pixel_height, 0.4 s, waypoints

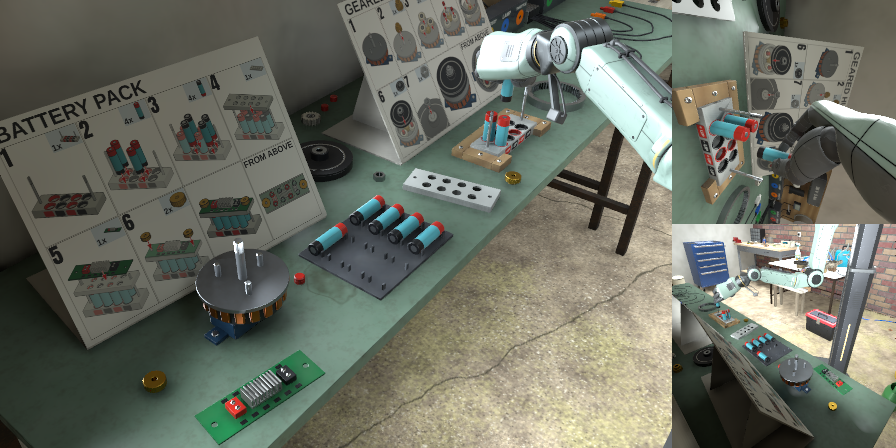R 310 516 1132, 34 57 74, -91 0 42, 4, tips 21 41 149, 21 74 150, 8 54 76, -14 51 68. Base. Camera 642, -1 60 80, 100 1 0

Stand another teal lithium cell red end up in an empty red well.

R505100082499499499496t502512497i502488496m500499500r500500500 B500500500
